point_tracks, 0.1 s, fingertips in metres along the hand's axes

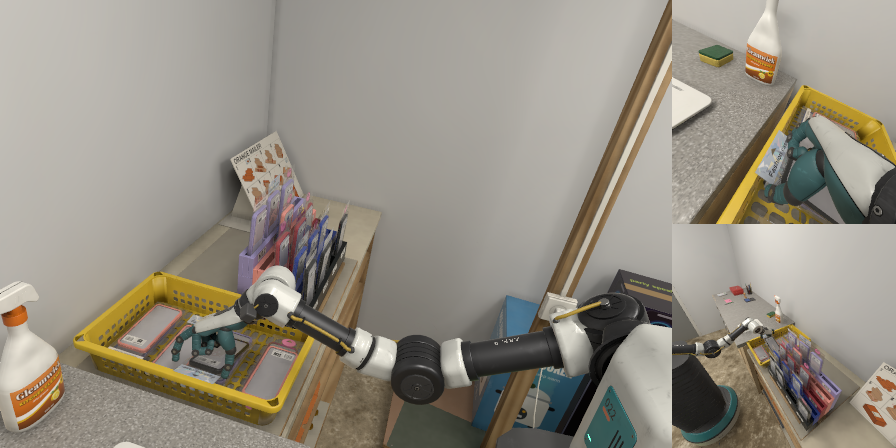R -265 290 913, -22 96 14, -97 -23 9, 59, tips 15 5 124, 21 42 63, 4 115 124, -10 38 59, -21 38 54. Base. Camera 1650, 13 -88 -45
0: (215.1, 310.4, 0.896)
1: (223.0, 370.9, 0.910)
2: (186.1, 360.8, 0.917)
3 thumb: (0.015, 0.005, 0.124)
4 index: (0.021, 0.042, 0.063)
5 middle: (0.004, 0.115, 0.124)
6 ring: (-0.010, 0.038, 0.059)
7 little: (-0.021, 0.038, 0.054)
base: (0.000, 0.000, 0.000)

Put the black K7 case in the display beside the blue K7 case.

0: (212.3, 313.9, 0.885)
1: (222.4, 372.8, 0.908)
2: (185.5, 362.9, 0.915)
4 index: (0.021, 0.042, 0.064)
7 little: (-0.021, 0.037, 0.054)
